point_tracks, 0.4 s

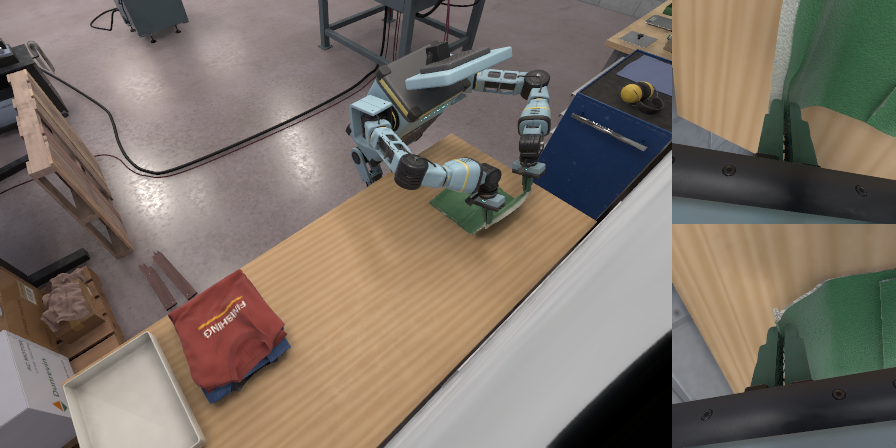R 604 -16 1358, 26 79 56, -57 -34 74, 4. L 815 -153 1458, 26 78 57, -58 -34 74, 4. Base. Camera 1207, -3 -60 -80
0: (486.7, 193.8, 1.291)
1: (489.6, 220.0, 1.350)
2: (484.2, 218.0, 1.367)
10: (527.6, 162.4, 1.390)
11: (523.2, 186.4, 1.467)
12: (528.7, 187.9, 1.449)
base: (0.000, 0.000, 0.000)

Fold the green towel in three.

0: (486.6, 193.9, 1.291)
1: (489.3, 219.9, 1.351)
2: (484.5, 218.1, 1.367)
10: (527.3, 162.3, 1.390)
11: (523.4, 186.4, 1.466)
12: (528.3, 187.7, 1.450)
base: (-0.028, 0.000, 0.000)
